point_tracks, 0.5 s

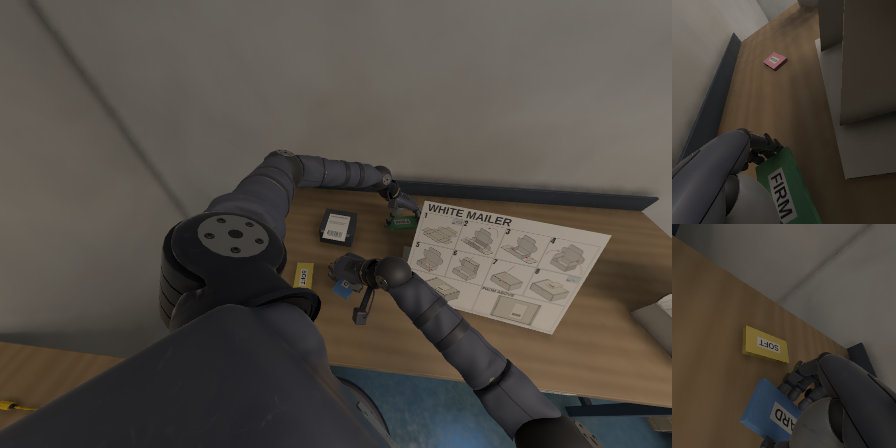R 29 169 642, 5 53 85, -84 -44 32, 49, tips 15 14 124, 21 78 125, 4 79 125, -13 73 122, -27 75 109. L 245 -2 820, 3 71 70, -100 9 -5, 96, tips 15 13 122, 21 -106 124, 4 -106 125, -12 -106 121, -28 -101 104. Base. Head 54 49. Camera 1474, 0 -66 -75
0: (344.3, 266.8, 0.541)
1: (355.5, 288.3, 0.631)
2: (334.9, 275.8, 0.654)
3: (0.015, 0.014, 0.124)
4: (0.021, 0.078, 0.125)
5: (0.004, 0.079, 0.125)
6: (-0.013, 0.073, 0.122)
7: (-0.027, 0.075, 0.109)
10: (408.5, 196.3, 0.736)
11: (386.3, 223.8, 0.817)
12: (417.4, 221.1, 0.823)
13: (0.015, 0.013, 0.122)
14: (0.021, -0.106, 0.124)
15: (0.004, -0.106, 0.125)
16: (-0.012, -0.106, 0.121)
17: (-0.028, -0.101, 0.104)
base: (0.000, 0.000, 0.000)
head: (0.948, 0.848)

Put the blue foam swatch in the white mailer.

0: (344.3, 266.9, 0.540)
1: (355.1, 288.2, 0.631)
2: (335.3, 276.0, 0.653)
3: (0.015, 0.016, 0.124)
5: (0.004, 0.078, 0.125)
7: (-0.027, 0.076, 0.109)
10: (400.7, 193.0, 0.721)
11: (380.2, 221.2, 0.802)
12: (409.2, 218.7, 0.808)
13: (0.016, 0.005, 0.124)
14: (0.021, -0.100, 0.126)
15: (0.004, -0.102, 0.126)
16: (-0.012, -0.104, 0.121)
17: (-0.028, -0.098, 0.106)
head: (0.946, 0.848)
